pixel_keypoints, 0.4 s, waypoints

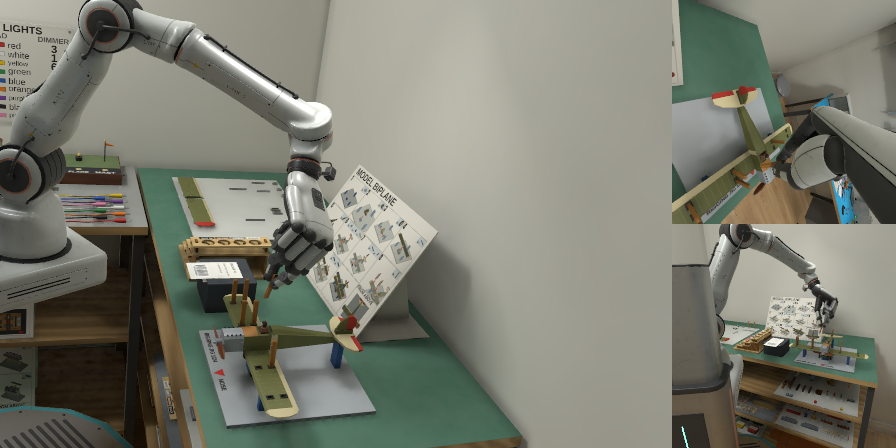R -113 98 1296, -60 79 14, 59 55 -59, 0, tips 21 56 177, 23 77 178, 9 64 89, -14 61 79, -31 60 72. Base. Camera 793, 16 -91 -38

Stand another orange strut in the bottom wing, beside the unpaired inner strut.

R468528442431608442435617438t503517494i503482493m500500500r500500500l501500501 B500500500
